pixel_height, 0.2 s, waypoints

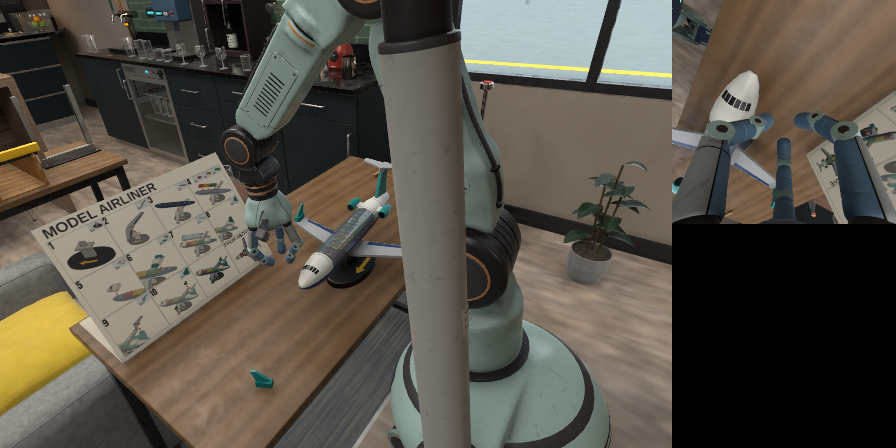R -142 489 652, 8 100 2, -88 6 47, 29, tips 0 -22 146, 19 11 147, -20 11 146. Base. Camera 631, -3 54 84, 100 5 0

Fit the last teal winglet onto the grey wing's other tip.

R274278127497490499501t500500500i500500500m501499500 B500500500
